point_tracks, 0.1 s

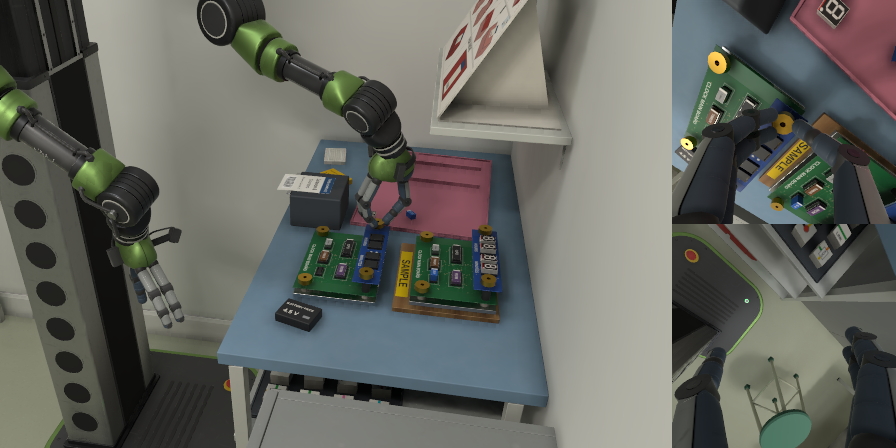R -326 149 1154, 22 91 34, 60 15 -79, 126, tips 0 -75 146, 12 74 147, -12 74 147. L 85 -11 1253, -18 87 46, 92 -1 39, 15, tips 0 17 145, 12 -15 146, -12 -14 146. Base. Camera 1503, 2 -86 -51
0: (133.5, 245.6, 1.113)
1: (140.7, 295.5, 1.211)
2: (171.2, 316.0, 1.096)
3: (0.000, -0.075, 0.146)
4: (0.012, 0.074, 0.147)
5: (-0.012, 0.074, 0.147)
10: (391.5, 161.4, 1.199)
11: (386.1, 217.1, 1.260)
12: (370.2, 217.3, 1.247)
13: (0.000, 0.017, 0.145)
14: (0.012, -0.015, 0.146)
15: (-0.012, -0.014, 0.146)
base: (0.000, 0.000, 0.000)

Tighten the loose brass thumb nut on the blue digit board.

0: (133.4, 245.7, 1.112)
1: (140.6, 295.6, 1.211)
2: (171.1, 316.2, 1.096)
10: (392.2, 164.2, 1.189)
11: (383.5, 219.0, 1.252)
12: (373.5, 216.3, 1.254)
13: (0.000, 0.008, 0.141)
14: (0.012, -0.008, 0.144)
15: (-0.012, -0.010, 0.144)
